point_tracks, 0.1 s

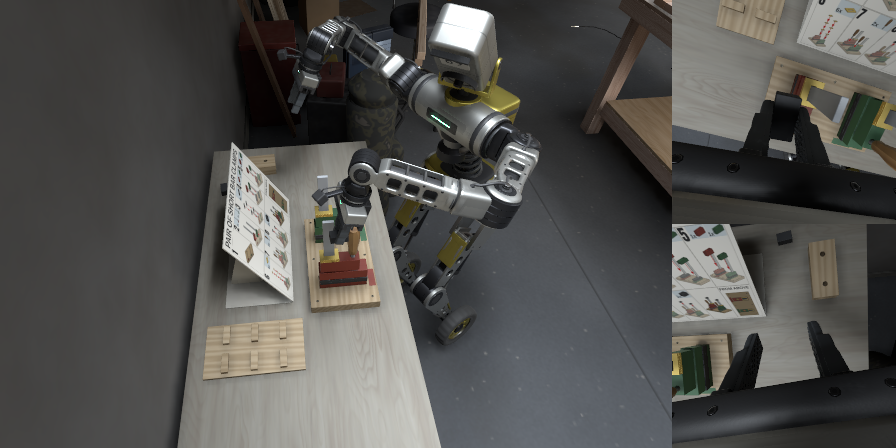R -131 -370 1392, -40 69 60, -25 -71 66, 49. L 7 26 1074, -25 69 68, -17 -72 67, 23. Base. Camera 1102, -1 -68 -74
0: (307.0, 68.3, 1.321)
1: (294.9, 109.3, 1.369)
2: (290.7, 97.3, 1.415)
10: (351.8, 197.1, 0.993)
11: (336.4, 227.2, 1.089)
12: (339.6, 240.5, 1.060)
base: (0.000, 0.000, 0.000)

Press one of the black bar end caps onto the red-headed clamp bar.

0: (306.9, 68.3, 1.321)
1: (294.9, 109.3, 1.370)
2: (290.6, 97.3, 1.415)
10: (352.3, 188.2, 0.993)
11: (337.9, 221.8, 1.083)
12: (338.9, 228.0, 1.069)
